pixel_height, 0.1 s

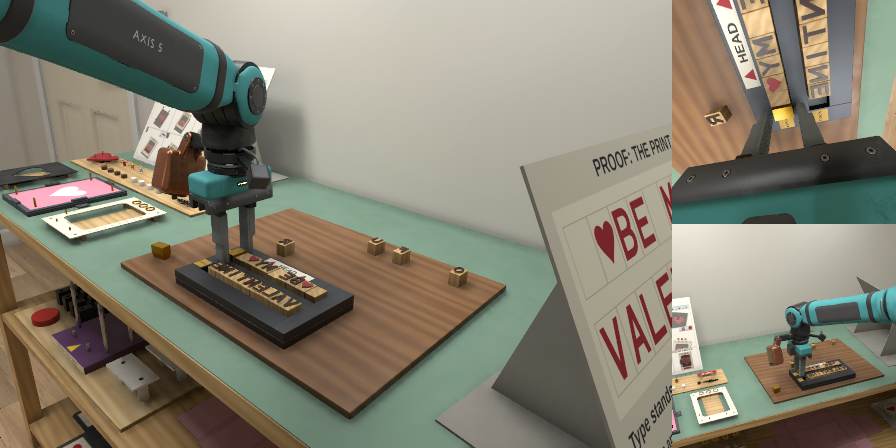R -139 305 660, 0 100 0, -66 0 -75, 33. Camera 351, 1 37 93, 100 -3 0

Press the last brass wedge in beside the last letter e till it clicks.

R231237062500504500500
